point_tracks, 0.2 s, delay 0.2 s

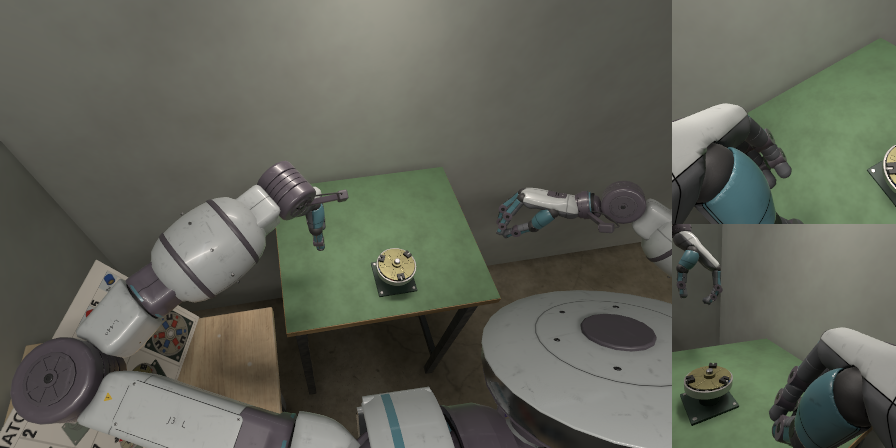R 434 15 1026, -49 62 62, -70 -70 16, 0, tips 20 51 152, 30 65 155, 5 64 154. L -41 23 964, 17 73 66, 9 65 -75, 47, tips 22 -24 153, 30 -92 155, 6 -90 154. Base. Camera 1029, 0 -58 -81
0: (542.8, 197.9, 0.952)
1: (508.0, 231.7, 1.024)
2: (502.1, 226.2, 1.027)
3: (0.020, 0.051, 0.152)
4: (0.030, 0.065, 0.155)
5: (0.005, 0.064, 0.154)
10: (306.6, 193.3, 0.885)
11: (318.6, 242.0, 0.939)
12: (316.9, 223.4, 0.989)
13: (0.022, -0.024, 0.153)
14: (0.030, -0.092, 0.155)
15: (0.006, -0.090, 0.154)
base: (0.000, 0.000, 0.000)

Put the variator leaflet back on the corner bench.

0: (542.7, 197.8, 0.952)
1: (508.0, 231.6, 1.024)
2: (502.0, 226.1, 1.027)
3: (0.021, 0.053, 0.152)
4: (0.030, 0.063, 0.155)
5: (0.006, 0.063, 0.154)
10: (256.3, 189.6, 0.844)
11: (277.0, 239.7, 0.893)
12: (272.8, 225.1, 0.940)
13: (0.022, -0.030, 0.153)
14: (0.030, -0.084, 0.154)
15: (0.006, -0.087, 0.154)
